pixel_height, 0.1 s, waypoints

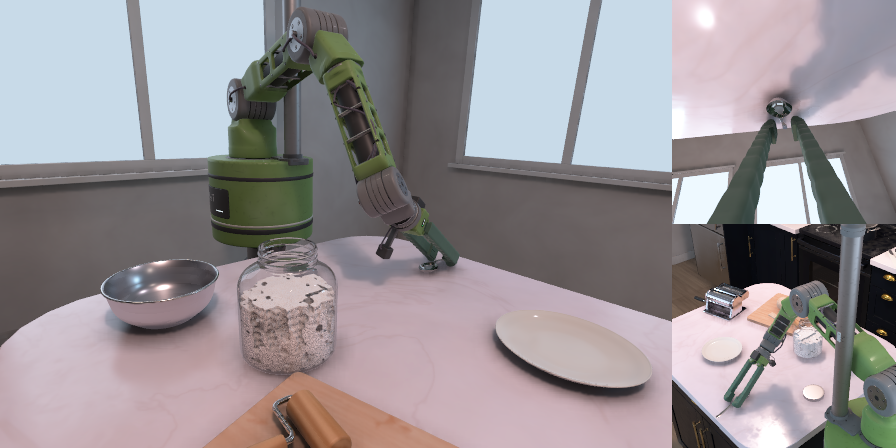R 266 295 847, 56 57 60, -73 0 68, 30. Camera 324, 1 26 97, 100 -2 0

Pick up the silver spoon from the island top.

R440255025500500500500
